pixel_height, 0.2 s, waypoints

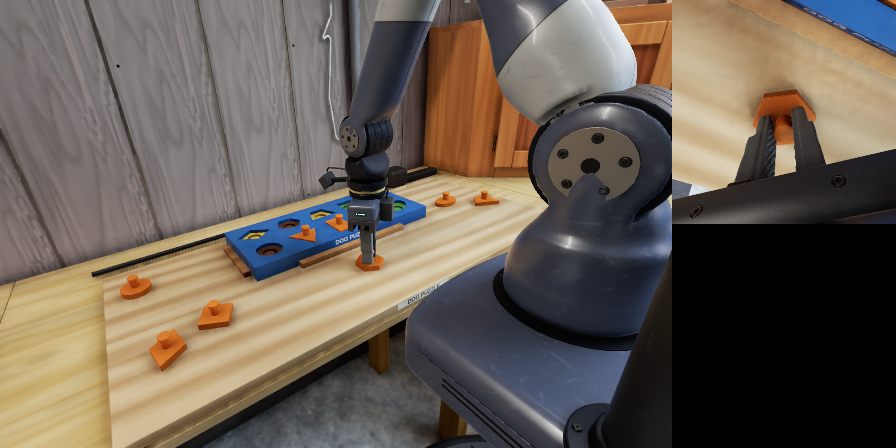R 42 331 566, 0 100 0, 28 0 96, 17. Base. Camera 372, -3 42 91, 100 6 0

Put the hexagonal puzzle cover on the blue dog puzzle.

R367245058500500500496 B500500500
